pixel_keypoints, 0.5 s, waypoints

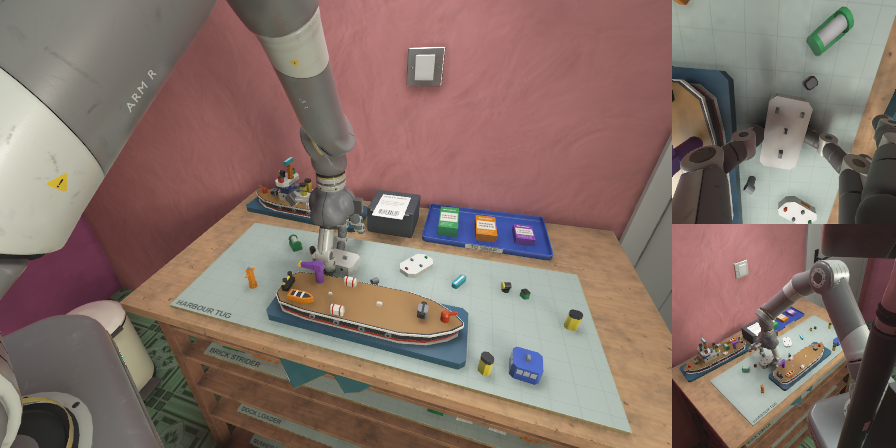R -1 71 770, 5 84 53, 32 -52 79, 49, tips 0 -37 176, 30 116 164, 0 35 178, -30 113 167. Base. Camera 505, -5 -85 -53

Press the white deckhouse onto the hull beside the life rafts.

R499445430498530443505511429t500534488i500485509m500452478r500494504
